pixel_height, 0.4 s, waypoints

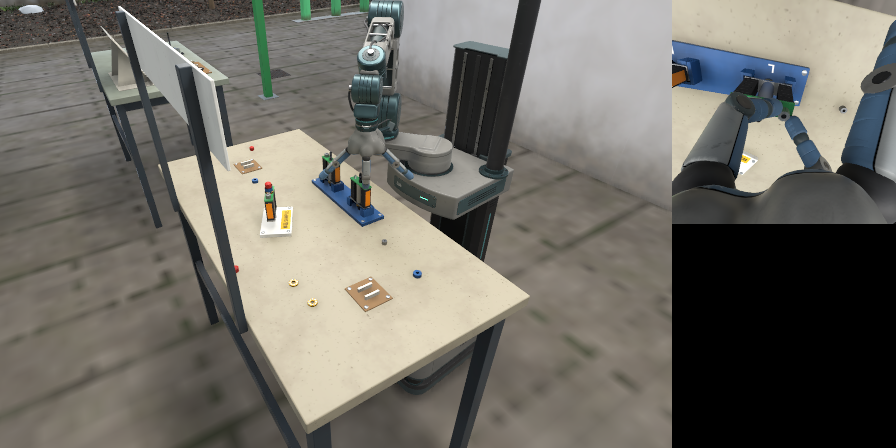R 70 607 1065, 0 100 0, -5 0 -100, 12, tips 0 -16 158, 124 0 138, 0 15 158, -124 0 138. Base. Camera 732, -1 58 81, 100 2 0

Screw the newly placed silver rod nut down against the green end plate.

R365179125500555500488t500509496i494500505m500487493r507500506
